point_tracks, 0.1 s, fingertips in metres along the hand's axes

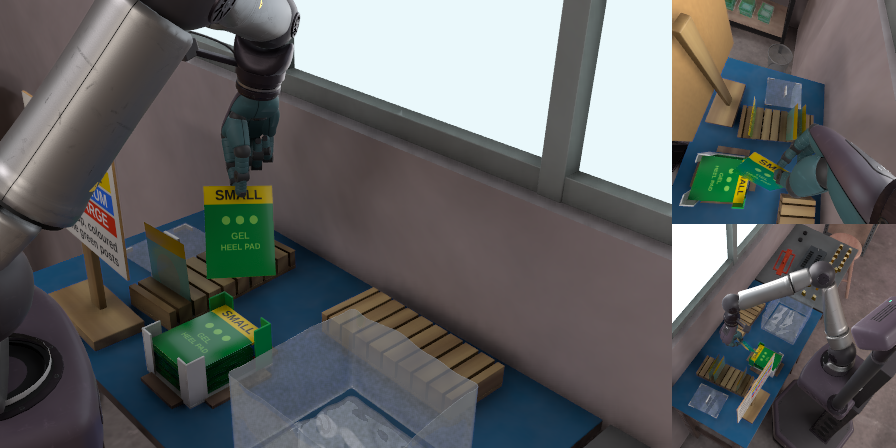R -133 -50 1120, 2 100 -2, -34 3 94, 0, tips 15 40 124, 16 54 125, 6 45 64, -11 42 58, -22 41 52. Base. Camera 707, 1 -88 -48
0: (236.8, 100.1, 1.122)
1: (240.4, 186.1, 1.111)
2: (237.1, 187.1, 1.129)
3 thumb: (0.015, 0.040, 0.124)
4 index: (0.016, 0.054, 0.125)
5 middle: (0.006, 0.045, 0.064)
6 ring: (-0.011, 0.042, 0.058)
7 little: (-0.022, 0.041, 0.052)
base: (0.000, 0.000, 0.000)

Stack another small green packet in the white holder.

0: (239.2, 103.4, 1.115)
1: (233.7, 189.7, 1.099)
2: (233.6, 190.8, 1.119)
3 thumb: (0.017, 0.045, 0.122)
4 index: (0.018, 0.050, 0.123)
6 ring: (-0.010, 0.042, 0.058)
7 little: (-0.021, 0.041, 0.053)
